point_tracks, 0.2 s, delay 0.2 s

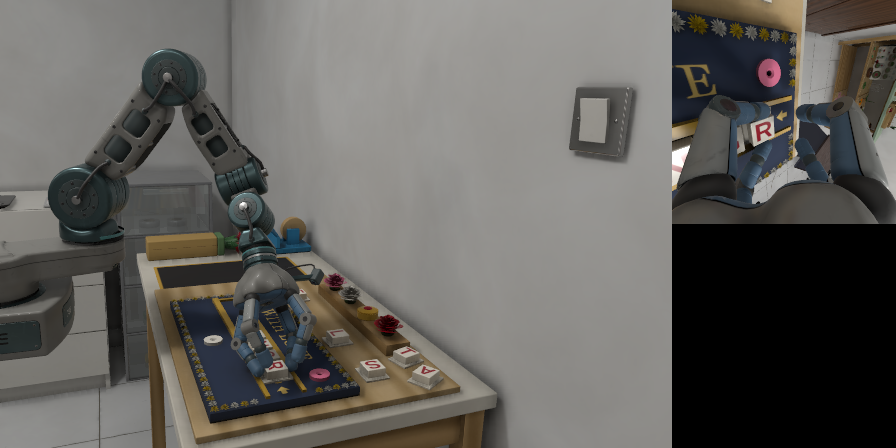R -93 218 905, 22 89 -40, -43 -28 -86, 54, tips 0 -38 157, 35 0 156, 0 35 156, -39 0 157. Camera 484, 3 -97 -22
0: (264.3, 288.7, 0.953)
1: (288.9, 360.2, 0.936)
2: (264.7, 356.8, 0.873)
3: (0.000, -0.038, 0.157)
4: (0.035, 0.000, 0.156)
5: (0.000, 0.035, 0.156)
6: (-0.039, 0.000, 0.157)

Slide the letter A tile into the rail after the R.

0: (264.4, 287.5, 0.952)
1: (290.2, 359.3, 0.939)
2: (263.2, 355.3, 0.868)
3: (0.000, -0.041, 0.158)
4: (0.041, 0.000, 0.158)
5: (0.000, 0.041, 0.157)
6: (-0.040, 0.000, 0.157)
